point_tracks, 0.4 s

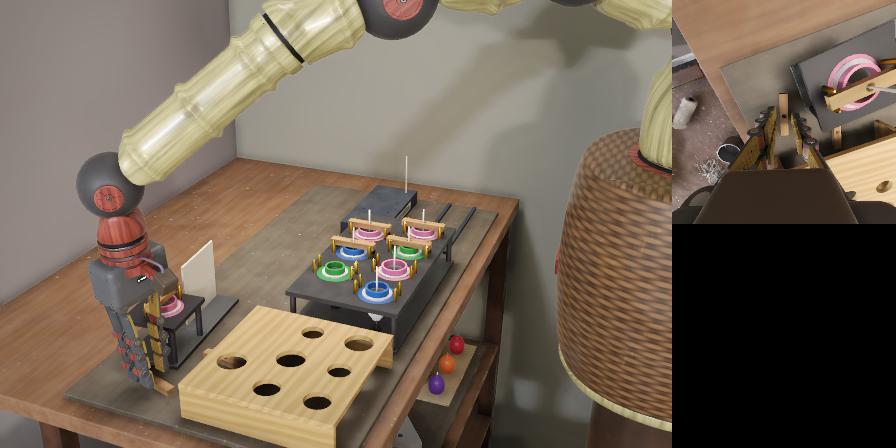R -260 196 1123, 7 88 47, 63 -40 66, 24. Base. Camera 687, 0 -91 -41
0: (133.2, 290.8, 1.066)
1: (136.5, 371.2, 1.108)
2: (161.3, 354.9, 1.137)
base: (0.000, 0.000, 0.000)

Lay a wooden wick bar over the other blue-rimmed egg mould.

0: (135.0, 297.6, 1.072)
1: (138.0, 377.2, 1.114)
2: (162.6, 360.9, 1.143)
